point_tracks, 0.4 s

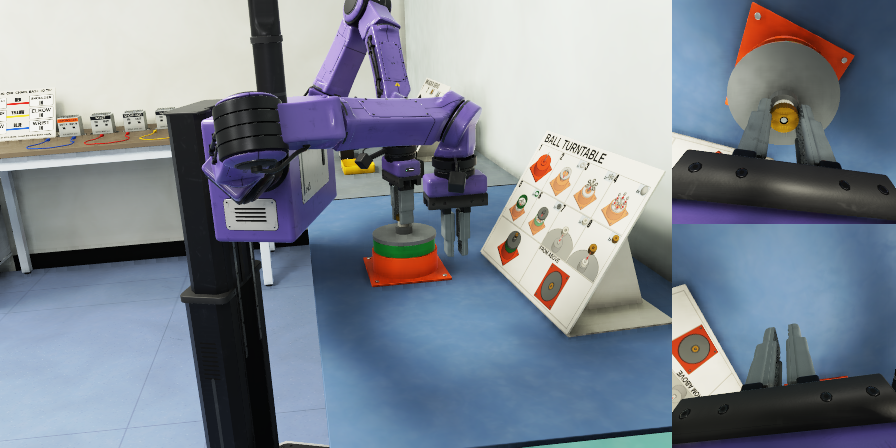R 198 38 1092, 7 95 29, -100 9 -4, 12. L 140 -18 1387, 7 95 29, -30 -26 92, 29. Base. Camera 1385, -7 -95 -30
0: (453.4, 174.9, 1.057)
1: (464.5, 244.9, 1.092)
2: (445.3, 246.7, 1.091)
10: (399.3, 158.5, 1.352)
11: (397.4, 211.8, 1.410)
12: (406.5, 217.6, 1.365)
base: (0.000, 0.000, 0.000)

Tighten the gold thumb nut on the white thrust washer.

0: (453.5, 174.9, 1.057)
1: (464.6, 244.9, 1.093)
2: (445.4, 246.6, 1.091)
10: (399.4, 158.5, 1.353)
11: (407.7, 212.0, 1.403)
12: (396.0, 217.4, 1.372)
